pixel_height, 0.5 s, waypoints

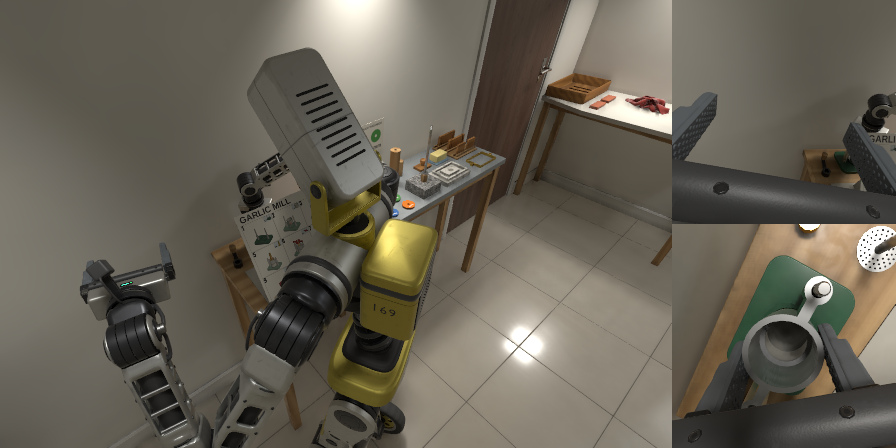R -290 807 1012, 5 96 26, 98 0 -19, 57. L -404 460 477, -47 7 88, 88 8 46, 110. Base. Camera 898, -2 63 78, 100 3 0

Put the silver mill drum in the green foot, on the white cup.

R263222090500500500513 L128258439 B500500500
